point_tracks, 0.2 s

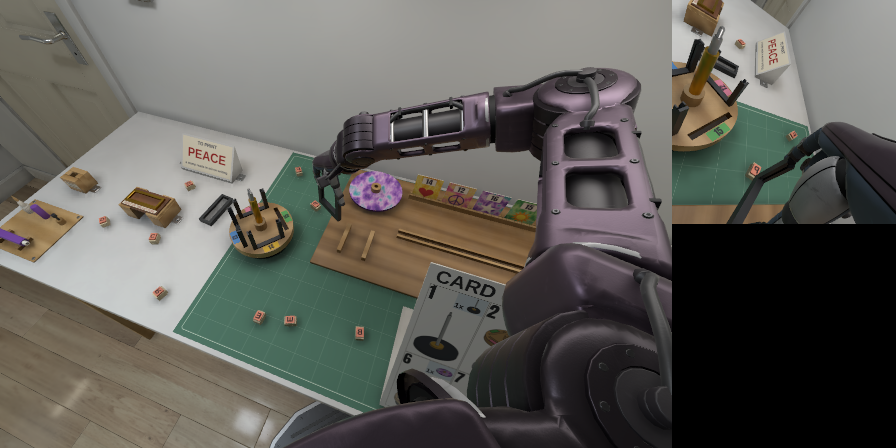R -16 -75 655, 5 61 79, -60 -61 52, 52, tips 12 -5 105, 12 80 106, 5 38 54, -8 36 47, -18 35 43. Base. Head -26 54. Camera 1427, 0 -59 -81
0: (323.0, 142.6, 0.560)
1: (337.7, 197.7, 0.636)
2: (318.3, 179.3, 0.673)
3: (0.012, -0.005, 0.105)
4: (0.012, 0.080, 0.106)
5: (0.005, 0.038, 0.054)
6: (-0.008, 0.036, 0.047)
7: (-0.018, 0.035, 0.043)
base: (0.000, 0.000, 0.000)
head: (-0.451, 0.940)

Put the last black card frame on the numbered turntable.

0: (291.6, 141.9, 0.561)
1: (306.5, 195.7, 0.640)
2: (294.1, 180.2, 0.671)
3: (0.012, 0.005, 0.107)
4: (0.013, 0.071, 0.107)
6: (-0.008, 0.036, 0.048)
7: (-0.018, 0.035, 0.044)
head: (-0.449, 0.939)
